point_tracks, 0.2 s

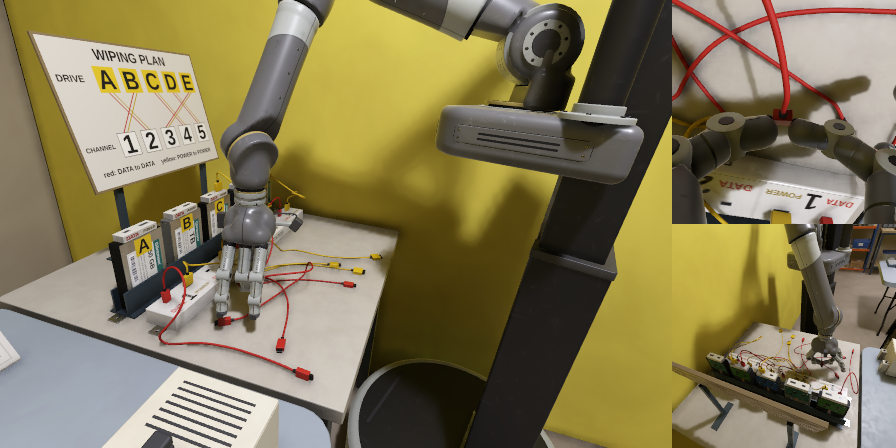R -179 124 703, -7 94 34, -3 34 -94, 7, tips 0 -17 159, 30 94 176, 0 13 160, -30 95 176. Base. Camera 454, 8 -92 -39
0: (249.8, 228.5, 0.662)
1: (252.3, 278.3, 0.715)
2: (248.9, 284.7, 0.690)
3: (0.000, -0.017, 0.159)
4: (0.030, 0.094, 0.176)
5: (0.000, 0.013, 0.160)
6: (-0.030, 0.095, 0.176)
base: (0.000, 0.000, 0.000)

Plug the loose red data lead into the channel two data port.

0: (251.4, 238.9, 0.671)
1: (253.1, 288.4, 0.720)
2: (250.6, 293.2, 0.701)
3: (0.000, -0.004, 0.151)
5: (0.000, -0.006, 0.148)
